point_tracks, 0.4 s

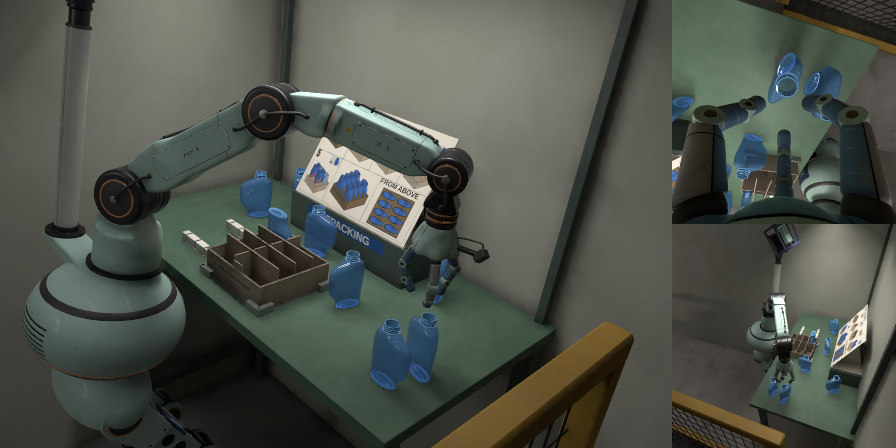R 177 132 1203, -11 90 43, -89 11 -45, 48, tips 0 -32 146, 28 16 147, -27 16 146. Base. Camera 805, 10 -90 -43
0: (436.4, 236.1, 1.152)
1: (439.5, 287.8, 1.219)
2: (410.8, 293.2, 1.188)
3: (0.000, -0.032, 0.146)
4: (0.028, 0.016, 0.147)
5: (-0.027, 0.016, 0.146)
base: (0.000, 0.000, 0.000)

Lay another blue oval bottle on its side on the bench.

0: (441.7, 246.1, 1.146)
1: (445.5, 298.0, 1.212)
2: (415.6, 302.8, 1.184)
